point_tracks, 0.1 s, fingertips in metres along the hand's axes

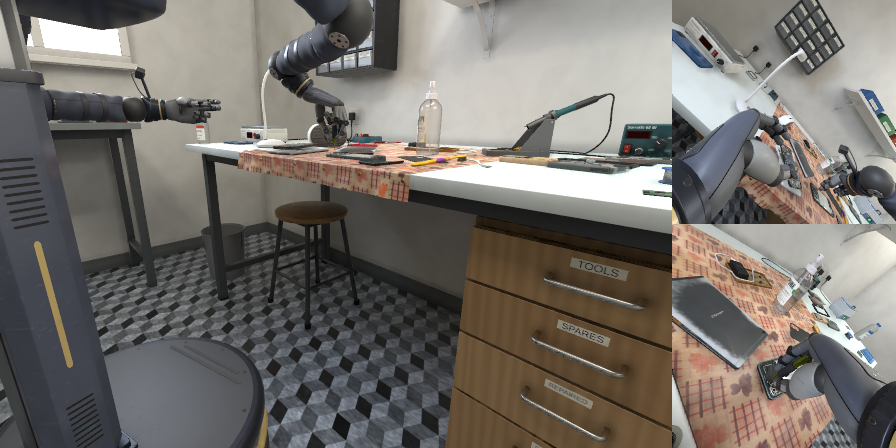R -7 -249 954, 15 94 30, 99 -14 -6, 7, tips 15 36 125, 24 58 126, 7 58 126, -10 40 66, -22 39 59. L -383 -367 1048, 97 7 -23, -24 28 -93, 35, tips 15 -22 124, 24 -72 125, 6 -72 125, -10 -40 66, -22 -39 59. Base. Camera 856, 0 -96 -29
0: (325.8, 89.1, 0.918)
1: (327.9, 135.2, 0.955)
2: (337.3, 133.7, 0.953)
3 thumb: (0.015, 0.036, 0.125)
4 index: (0.024, 0.058, 0.126)
5 middle: (0.007, 0.058, 0.126)
6 ring: (-0.010, 0.040, 0.066)
7 little: (-0.022, 0.039, 0.059)
10: (177.3, 104.4, 1.076)
11: (205.6, 103.5, 1.023)
12: (215.9, 104.3, 1.074)
13 thumb: (0.015, -0.022, 0.124)
14 index: (0.024, -0.072, 0.125)
15 middle: (0.006, -0.072, 0.125)
16 ring: (-0.010, -0.040, 0.066)
17 little: (-0.022, -0.039, 0.059)
base: (0.000, 0.000, 0.000)

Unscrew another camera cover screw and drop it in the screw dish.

0: (326.1, 91.3, 0.920)
1: (329.2, 137.0, 0.956)
2: (336.3, 136.0, 0.955)
3 thumb: (0.015, 0.038, 0.123)
4 index: (0.024, 0.055, 0.125)
5 middle: (0.007, 0.055, 0.125)
7 little: (-0.021, 0.039, 0.059)
10: (177.6, 104.5, 1.077)
11: (205.9, 103.7, 1.023)
12: (216.2, 104.4, 1.074)
13 thumb: (0.016, -0.022, 0.124)
14 index: (0.024, -0.071, 0.125)
17 little: (-0.021, -0.039, 0.059)
base: (0.000, 0.000, 0.001)
